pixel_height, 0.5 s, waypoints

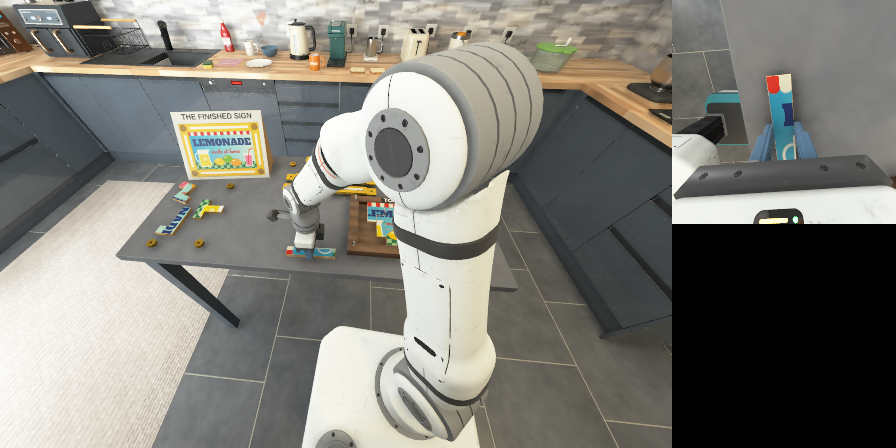R -77 574 371, 0 100 0, 7 0 100, 28. Base. Head 9 50. Camera 594, 0 77 64, 100 0 0

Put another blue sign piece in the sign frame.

R310240060500500500472
